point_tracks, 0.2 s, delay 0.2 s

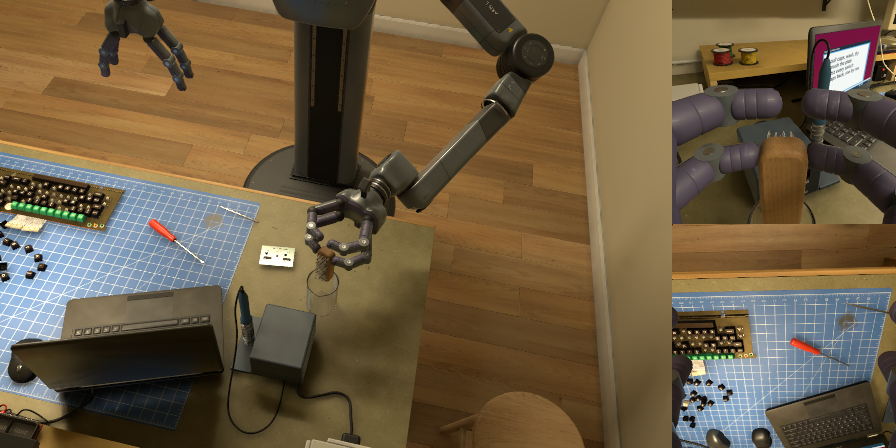R -418 -338 1310, -5 61 79, 98 19 -9, 151, tips 22 -87 176, 22 87 176, -22 87 176, -22 -87 176. L -27 58 1188, -59 65 -48, -81 -49 33, 12, tips 22 20 154, 22 -11 153, -22 -25 156, -22 25 156. Camera 1188, 5 -61 -79
0: (134.1, 22.4, 1.215)
1: (109.2, 63.5, 1.317)
2: (182.9, 76.8, 1.303)
3: (0.022, -0.087, 0.176)
4: (0.022, 0.087, 0.176)
5: (-0.022, 0.087, 0.176)
6: (-0.022, -0.087, 0.176)
10: (356.0, 213.4, 1.245)
11: (315.3, 247.9, 1.193)
12: (327.9, 255.9, 1.183)
13: (0.022, 0.020, 0.154)
14: (0.022, -0.011, 0.153)
15: (-0.022, -0.025, 0.156)
16: (-0.022, 0.025, 0.156)

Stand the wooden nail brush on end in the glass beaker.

0: (134.1, 22.4, 1.215)
1: (109.2, 63.4, 1.317)
2: (182.9, 76.7, 1.303)
10: (355.9, 213.3, 1.245)
11: (317.5, 249.3, 1.191)
12: (325.5, 254.4, 1.184)
13: (0.022, 0.012, 0.151)
14: (0.022, -0.002, 0.148)
15: (-0.022, -0.005, 0.145)
16: (-0.022, 0.004, 0.146)
